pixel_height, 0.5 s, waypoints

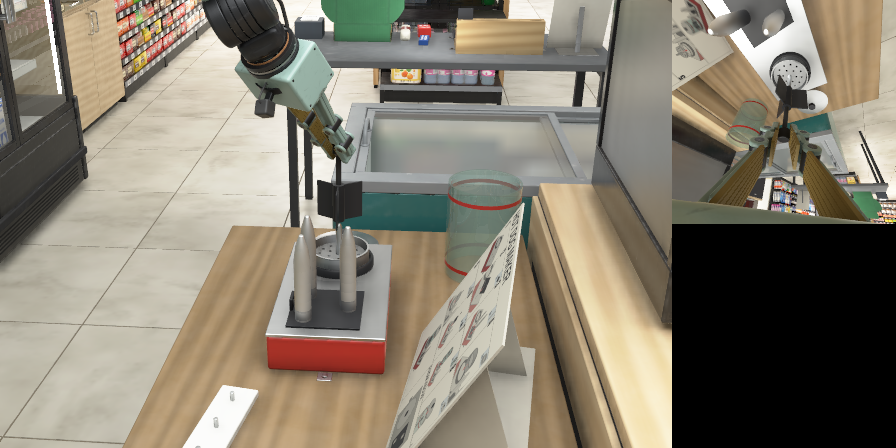R -1 475 1374, 40 78 48, -76 0 65, 20. Camera 774, 0 41 91, 100 1 0

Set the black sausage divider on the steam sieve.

R336169255500501499480
